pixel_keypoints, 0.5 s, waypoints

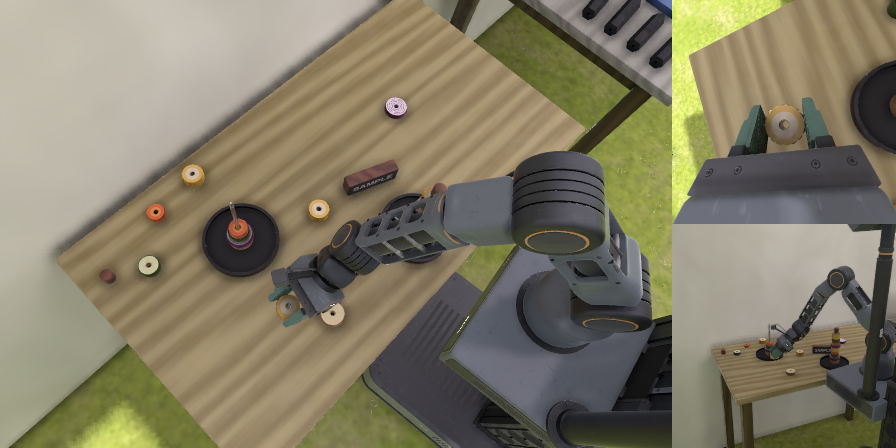R -90 152 898, -67 60 44, -53 -80 29, 43. Base. Camera 1000, 8 -36 -93

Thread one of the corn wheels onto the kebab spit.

R479473448437546456426510454
